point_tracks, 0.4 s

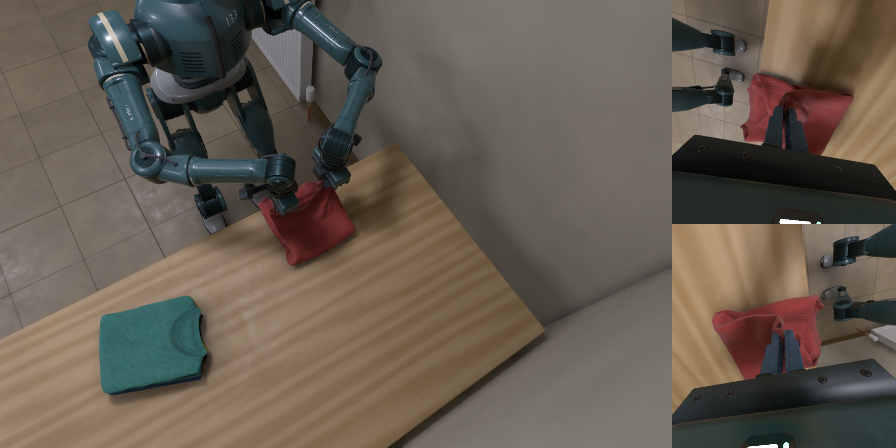R -152 -47 1211, -14 34 93, -53 -82 21, 5. L -26 -115 1253, -15 34 93, 54 82 -22, 6. Base. Camera 2010, 8 -43 -90
0: (278.9, 186.6, 1.100)
1: (280.0, 209.1, 1.208)
2: (275.1, 201.4, 1.214)
10: (331.5, 160.4, 1.141)
11: (328.0, 184.7, 1.250)
12: (322.9, 177.1, 1.256)
base: (0.000, 0.000, 0.000)

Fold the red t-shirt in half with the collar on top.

0: (278.1, 185.4, 1.102)
1: (279.9, 208.9, 1.209)
2: (274.7, 200.7, 1.216)
10: (330.7, 159.3, 1.143)
11: (327.8, 184.5, 1.251)
12: (322.5, 176.6, 1.257)
